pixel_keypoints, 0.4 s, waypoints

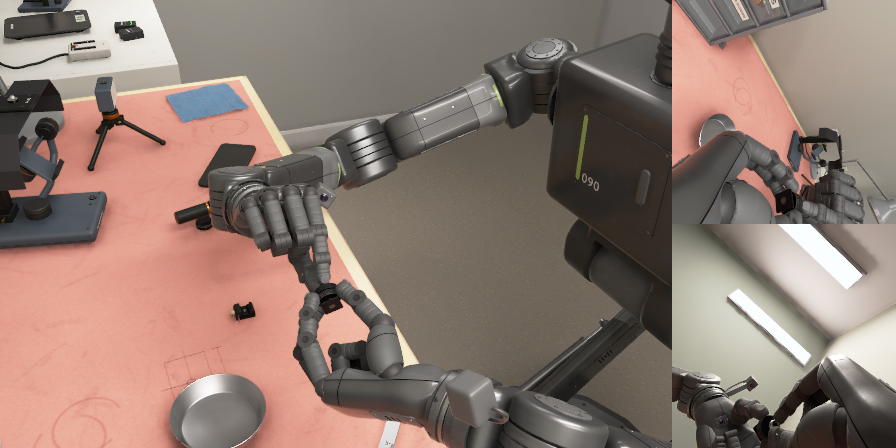R -17 50 604, 34 76 -55, 23 -63 -74, 0, tips 14 37 124, 17 54 125, 6 44 66, -10 40 59, -21 41 53. L -6 72 587, -33 -72 61, 84 -52 -15, 14, tips 14 -30 124, 23 -59 125, 7 -61 125, -10 -43 56, -22 -42 51. Camera 616, 0 -81 -58

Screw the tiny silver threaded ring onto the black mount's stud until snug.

R445437500484583502479569499t504514496i502491496m500501497r500502498l500500499 L540792500501608502483624499t503475491i498513495m499512494r499501500l500500500
